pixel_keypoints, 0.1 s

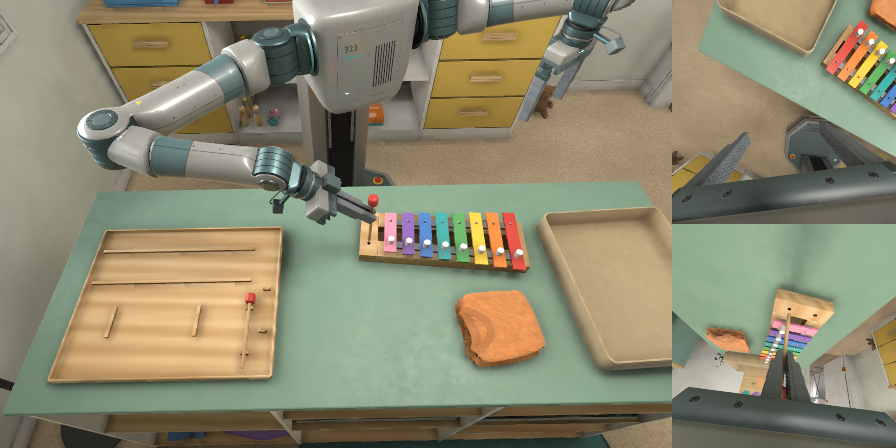R 77 -20 892, 77 34 54, -4 -82 57, 7. L 516 -300 970, 1 57 82, -79 51 -34, 128. Base. Camera 1658, -1 -57 -82

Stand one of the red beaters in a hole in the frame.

R492457503533492505532482501 L726254500685338500721303500 B500500500
